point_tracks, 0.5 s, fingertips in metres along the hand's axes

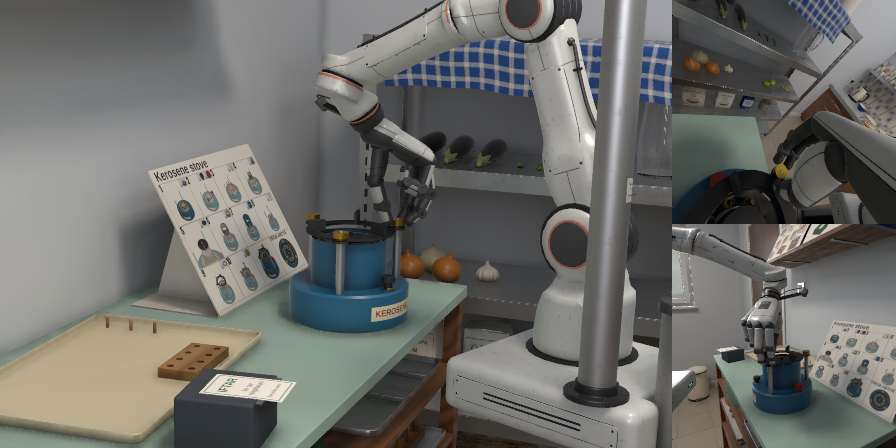R 116 -17 2062, -2 98 20, 90 -6 43, 21, tips 15 43 176, 34 84 178, 9 87 177, -14 61 80, -31 59 72. Base. Camera 607, 2 -98 -21
0: (398.8, 150.7, 2.038)
1: (386.8, 214.7, 2.053)
2: (406.1, 213.4, 2.071)
3 thumb: (0.015, 0.043, 0.176)
4 index: (0.034, 0.084, 0.178)
5 middle: (0.009, 0.087, 0.177)
6 ring: (-0.014, 0.061, 0.080)
7 little: (-0.031, 0.059, 0.072)
base: (0.000, 0.000, 0.000)

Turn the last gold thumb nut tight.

0: (398.8, 151.0, 2.038)
1: (383.7, 215.3, 2.050)
2: (409.1, 213.6, 2.073)
3 thumb: (0.020, 0.038, 0.176)
4 index: (0.034, 0.093, 0.178)
5 middle: (0.009, 0.094, 0.177)
6 ring: (-0.014, 0.058, 0.088)
7 little: (-0.031, 0.056, 0.080)
base: (0.000, 0.000, 0.001)
